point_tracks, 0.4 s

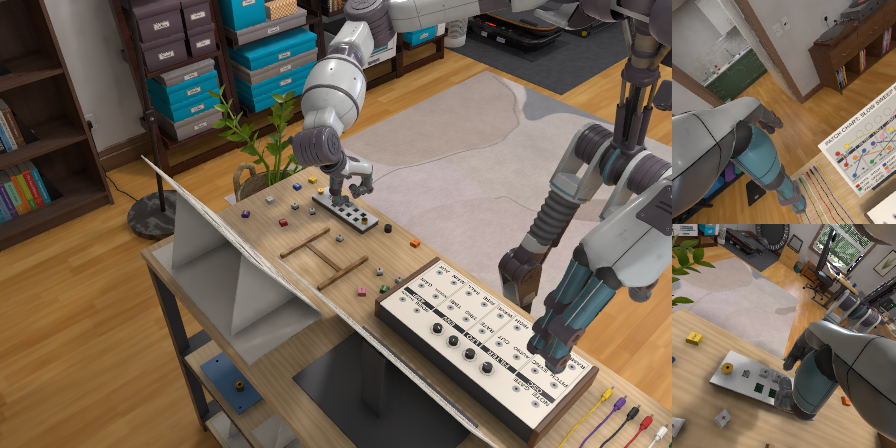R 39 -59 1428, 1 75 66, 80 -40 45, 4, tips 24 40 133, 26 76 136, 9 54 93. L 267 95 574, 1 75 66, 86 -35 38, 119, tips 22 14 152, 30 -130 154, 6 -130 154. Base. Camera 936, -1 -75 -66
0: (351.0, 161.2, 1.349)
1: (346.6, 201.7, 1.422)
2: (354.1, 198.1, 1.433)
3: (0.024, 0.040, 0.133)
4: (0.026, 0.076, 0.136)
5: (0.009, 0.054, 0.093)
10: (635.2, 228.1, 0.495)
11: (638.9, 288.8, 0.601)
12: (546.8, 344.2, 0.548)
13: (0.022, 0.014, 0.152)
14: (0.030, -0.130, 0.154)
15: (0.006, -0.130, 0.154)
base: (0.000, 0.000, 0.000)

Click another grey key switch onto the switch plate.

0: (351.3, 161.0, 1.343)
1: (346.9, 201.7, 1.417)
2: (354.5, 198.1, 1.428)
3: (0.024, 0.040, 0.134)
5: (0.009, 0.054, 0.092)
10: (634.9, 228.7, 0.495)
11: (638.7, 289.2, 0.601)
12: (546.6, 344.6, 0.548)
